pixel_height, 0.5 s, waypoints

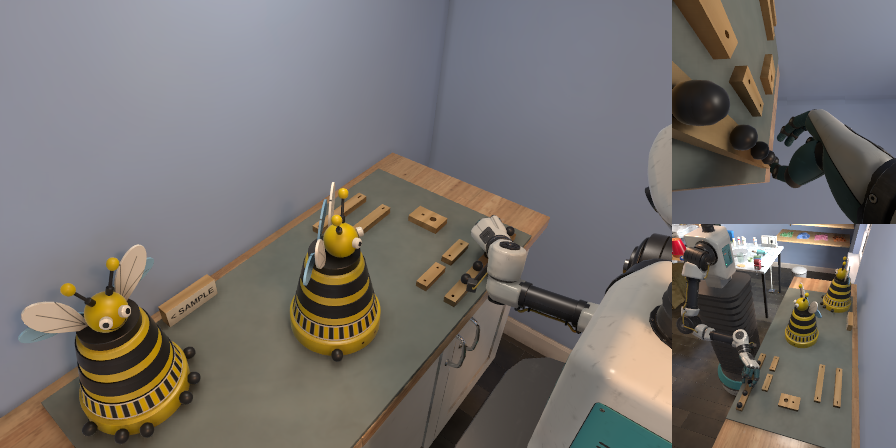R 404 856 976, 55 62 56, -55 -23 80, 34, tips 15 22 124, 24 71 125, 6 71 125, -10 40 66, -21 40 59. Base. Camera 928, -1 63 77, 100 1 0

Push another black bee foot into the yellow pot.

R498241046500500500499t500500500i500500500m500500500r500500500l500500500 B500500500
